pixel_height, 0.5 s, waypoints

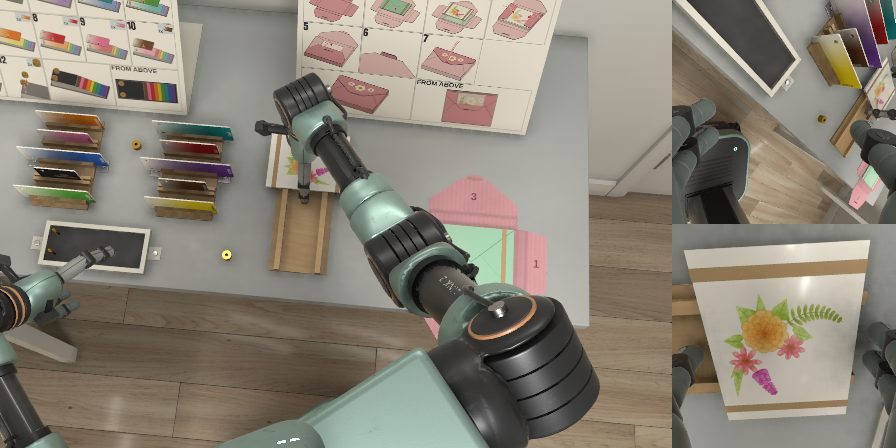R -42 1283 521, 1 100 2, 9 -2 100, 122, tips 0 -70 145, 12 69 146, -12 69 147. L -377 1171 280, 37 81 45, 65 -58 50, 101, tips 0 60 146, 12 -58 147, -12 -58 147. Base. Camera 1308, 0 95 30, 100 0 0

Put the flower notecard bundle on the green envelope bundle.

R307159025499501501488t500508501i500494501m500495501 L086276137500500500499t500500500i500501500m500501500 B500500500
